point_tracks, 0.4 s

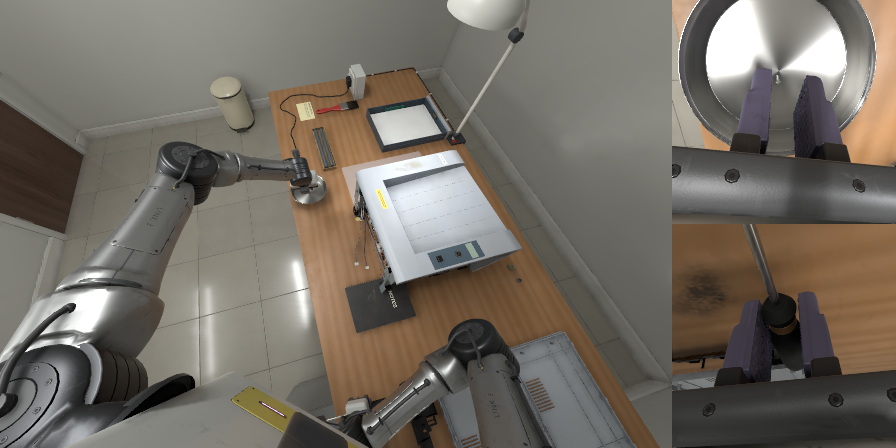R 82 509 613, 26 33 91, -22 -89 39, 23. L -115 -155 894, 3 7 100, 99 -10 -2, 20. Base. Head 24 66. Camera 827, 0 -41 -91
0: (357.8, 431.6, 0.504)
1: (367.2, 418.6, 0.605)
2: (362.9, 399.6, 0.621)
10: (300.9, 175.8, 0.775)
11: (311.2, 183.6, 0.894)
12: (301.3, 184.7, 0.895)
base: (0.000, 0.000, 0.000)
head: (0.419, 1.152)

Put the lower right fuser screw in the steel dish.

0: (356.1, 424.3, 0.538)
1: (364.9, 412.4, 0.639)
2: (361.2, 396.5, 0.654)
10: (302.3, 182.8, 0.701)
11: (312.9, 190.3, 0.820)
12: (302.9, 191.4, 0.821)
head: (0.418, 1.151)
